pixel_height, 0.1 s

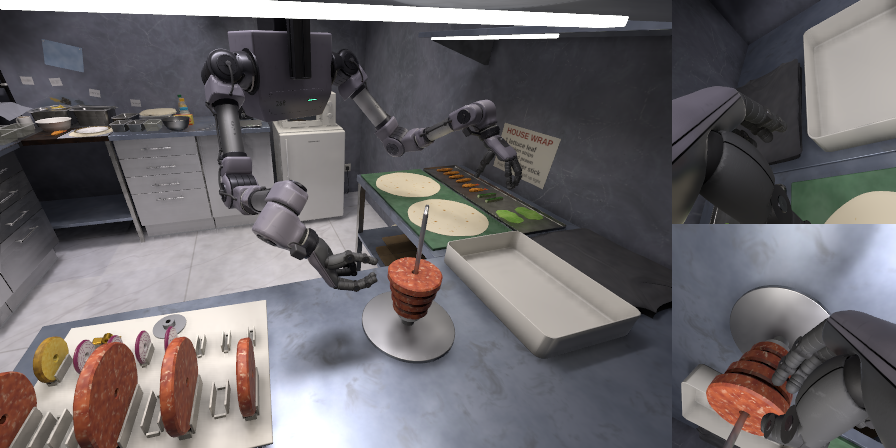R 78 416 530, 100 0 7, 0 100 -2, 27, tips 15 26 124, 22 68 125, 5 70 125, -11 40 65, -27 38 59. L 525 383 970, 0 100 0, -63 0 78, 96, tips 15 12 123, 26 -105 124, 5 -106 125, -16 -106 122, -40 -102 103. Base. Camera 590, 0 50 87, 100 -1 0

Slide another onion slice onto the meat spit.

R352270174494501513490t500505499i500498500m500498500r500500500l500500499 L493179207500500500500
